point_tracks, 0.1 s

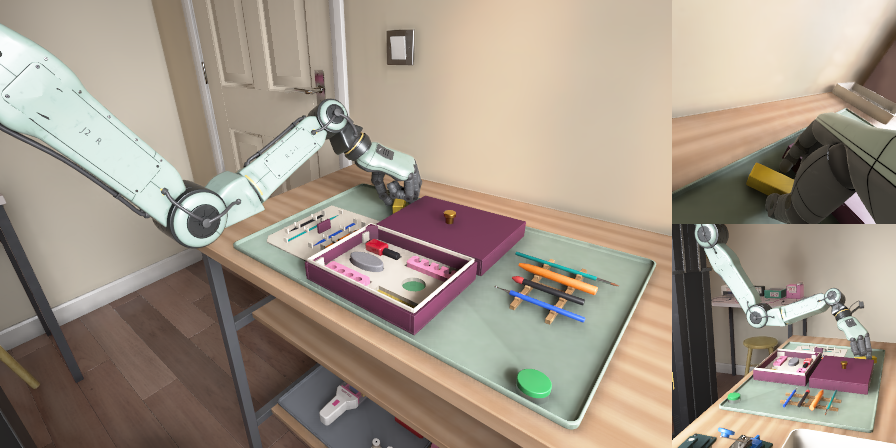R 151 -59 975, 21 75 63, 95 -1 -30, 19, tips 20 30 148, 20 83 150, 8 53 90, -13 48 79. Camera 422, -7 -89 -45
0: (392.6, 154.9, 0.899)
1: (390.4, 198.2, 0.981)
2: (407.1, 197.7, 0.969)
3: (0.020, 0.030, 0.148)
4: (0.020, 0.083, 0.150)
5: (0.008, 0.053, 0.090)
6: (-0.013, 0.048, 0.079)

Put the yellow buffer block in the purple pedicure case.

0: (392.6, 154.8, 0.899)
1: (391.0, 198.1, 0.980)
2: (406.5, 197.6, 0.969)
3: (0.020, 0.033, 0.148)
4: (0.020, 0.081, 0.150)
5: (0.007, 0.053, 0.089)
